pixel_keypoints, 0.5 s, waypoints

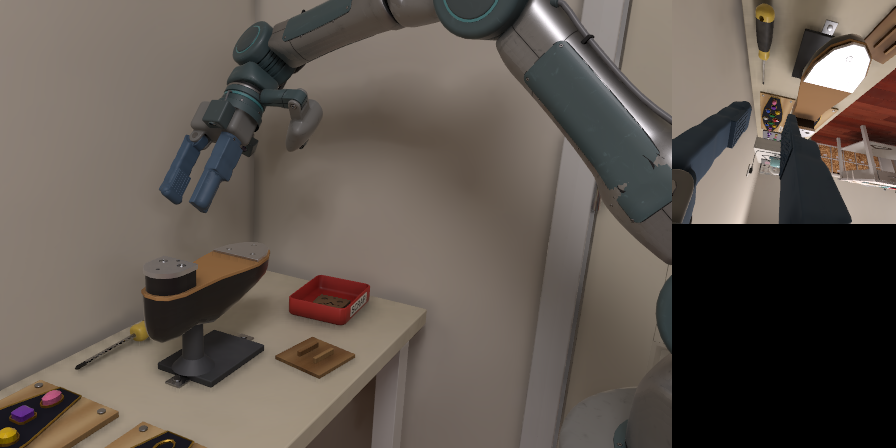R -189 -33 883, -34 88 -33, 86 14 -50, 41. Camera 438, 4 -96 -28

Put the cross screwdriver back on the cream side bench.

done
